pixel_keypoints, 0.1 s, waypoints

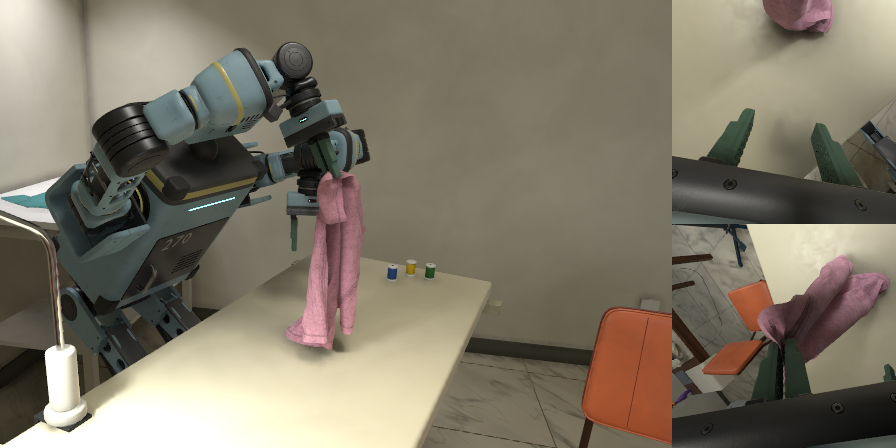R -7 -93 1012, 37 93 4, -80 29 53, 5. L -60 50 1258, -5 98 17, -99 -3 -11, 60. Base. Camera 1303, 5 -96 -27

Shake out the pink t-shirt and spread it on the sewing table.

R471332500499421501491425499 L481450504461527499495530497 B500500500
